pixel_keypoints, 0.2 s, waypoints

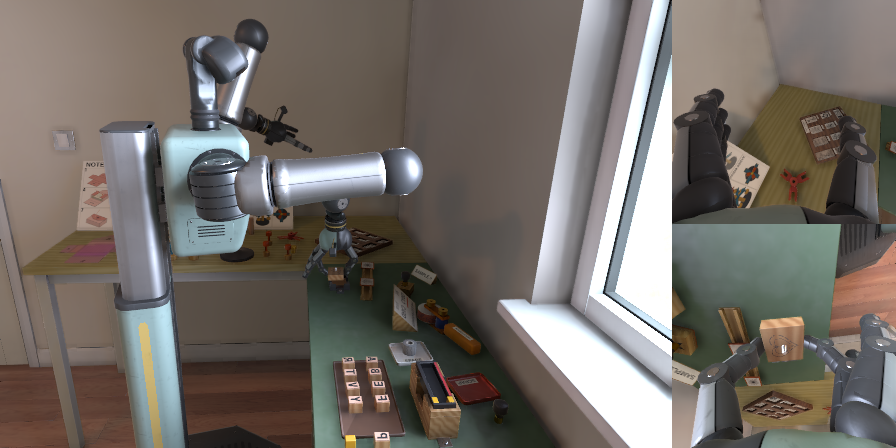R -1 137 1308, 0 88 48, -100 -1 1, 39, tips 0 -29 144, 23 88 140, 0 27 146, -23 83 143. L -137 -309 1689, 74 23 63, 47 49 -73, 126, tips 0 76 145, 23 -74 147, 0 -74 147, -23 -74 147. Base. Camera 627, 2 -95 -31

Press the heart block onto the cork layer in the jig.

R502512540508563540494563538t500516496i500494504m500476493r500497502 L437359500 B500500500
